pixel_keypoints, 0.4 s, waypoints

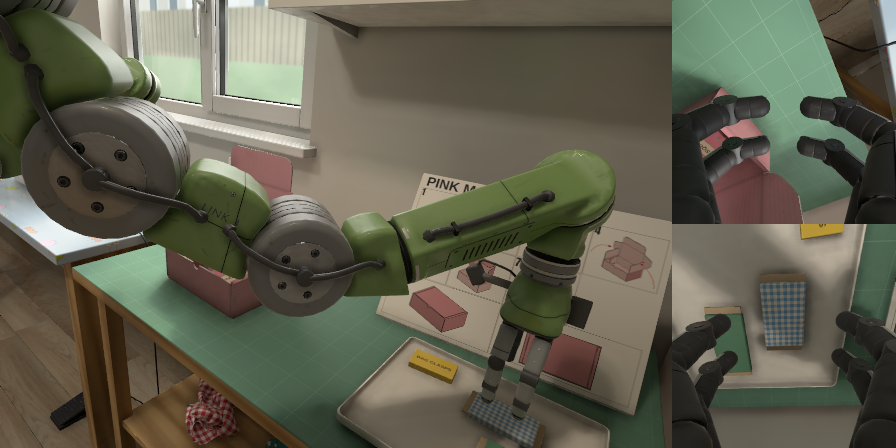R 235 202 514, -10 94 33, 59 -21 78, 87, tips 19 -51 147, 18 51 147, -18 52 147, -18 -52 147. L -401 -41 855, -6 90 43, -36 -42 84, 21, tips 19 19 131, 18 -18 130, -18 -19 130, -18 19 130. Base. Camera 417, 9 -94 -33

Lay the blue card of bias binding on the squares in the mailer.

R696628514665772530680719498t500509500i500488500m500489500r500511500 L309390500317464503317477497t500500500i500500500m500500500r500500500 B500500500
